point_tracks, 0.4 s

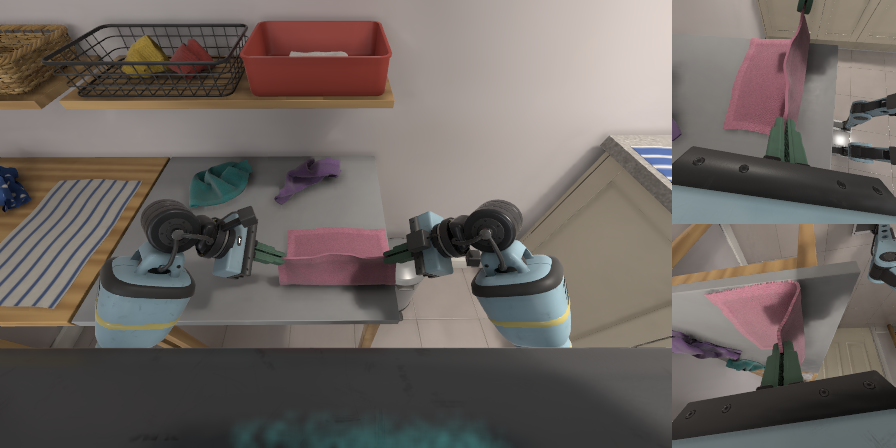R 116 71 552, -61 33 72, 0 91 -42, 3. L -122 71 543, 61 33 72, 1 90 -43, 3. Base. Head 0 52. Camera 581, 0 -62 -79
0: (440.6, 240.4, 0.466)
1: (389.0, 251.2, 0.557)
2: (389.9, 261.6, 0.547)
10: (223.6, 240.8, 0.457)
11: (276.1, 262.3, 0.538)
12: (277.0, 251.9, 0.547)
base: (0.000, 0.000, 0.000)
head: (0.000, 0.906)

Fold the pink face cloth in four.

0: (433.3, 217.7, 0.501)
1: (386.4, 239.0, 0.584)
2: (387.6, 247.7, 0.571)
10: (231.2, 217.9, 0.490)
11: (278.8, 247.8, 0.561)
12: (279.8, 239.9, 0.573)
